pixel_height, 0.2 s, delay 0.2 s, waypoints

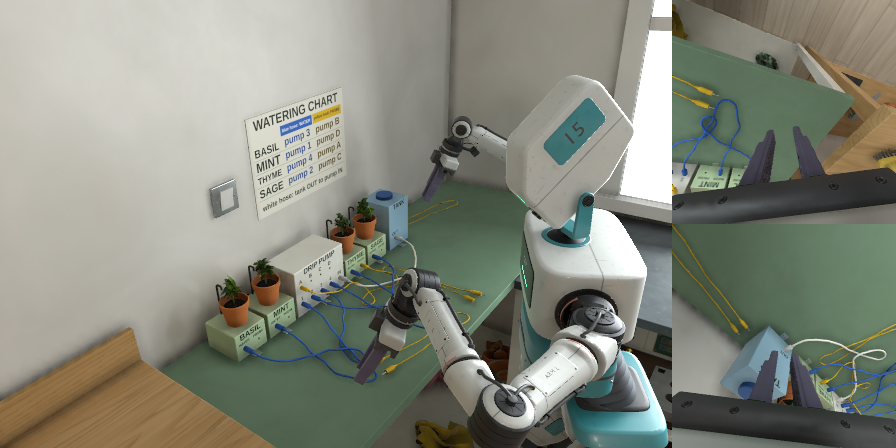R 262 763 1726, -40 91 7, 4 9 -100, 21. L 8 820 939, -46 88 8, -19 -1 -98, 31. Base. Camera 955, -3 44 90, 100 6 0

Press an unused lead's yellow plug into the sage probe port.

R414203131502492501500 L362371135500499499500
